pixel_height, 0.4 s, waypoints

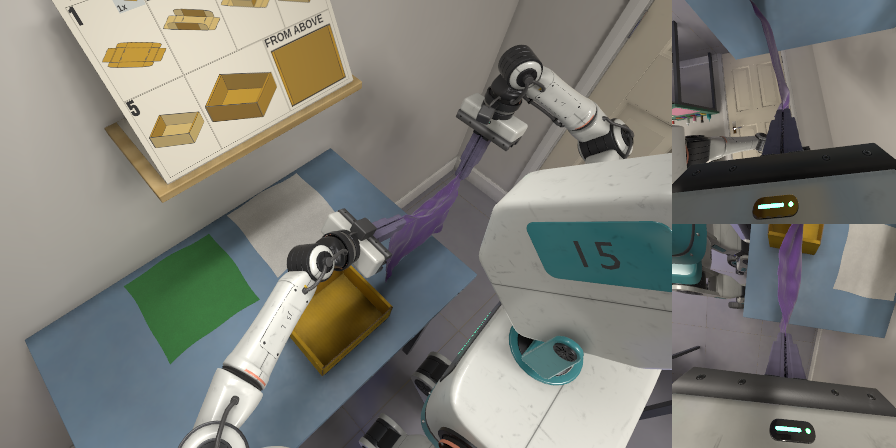R 308 705 604, -14 98 -12, -66 0 75, 2. L 144 701 458, 66 45 60, -66 -3 75, 2. Base. Camera 969, 2 84 54, 100 -2 0

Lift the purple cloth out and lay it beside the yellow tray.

R462171259501499499501 L394225262507501491498 B500500500
